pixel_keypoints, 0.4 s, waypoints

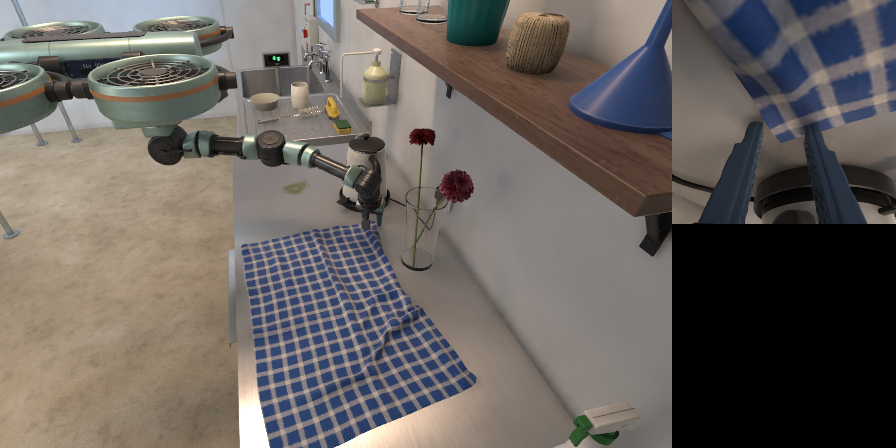R 120 -7 1267, 14 42 90, -95 -19 23, 33. Camera 784, -1 -79 -61

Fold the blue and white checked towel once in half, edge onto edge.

R530470503538496504528494501
